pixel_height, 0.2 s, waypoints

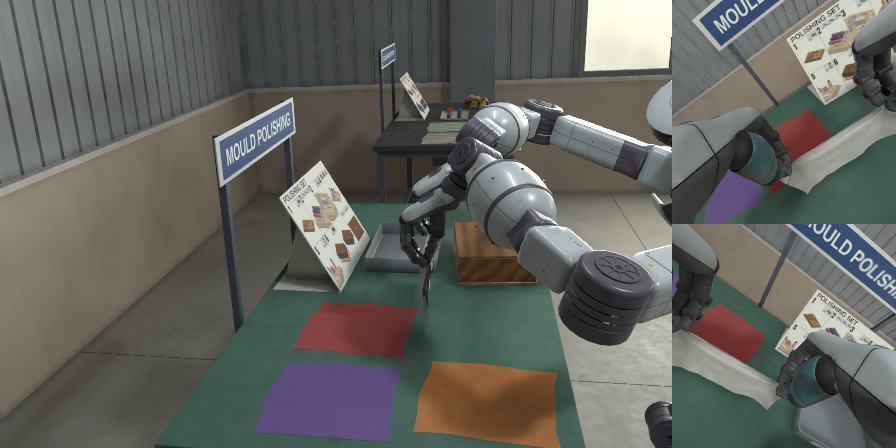R 211 552 1596, 1 100 1, -98 1 20, 0, tips 24 57 152, 30 76 153, 6 60 154. L 168 550 1395, 2 100 0, 98 -2 -20, 0, tips 22 -53 153, 29 -66 153, 6 -61 154. Base. Camera 733, -2 31 95, 100 6 0

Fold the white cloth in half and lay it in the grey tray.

R423224184500501500501t500519491i499491497m500493496 L414252186500501501500t502478491i500510496m501508496 B500500500
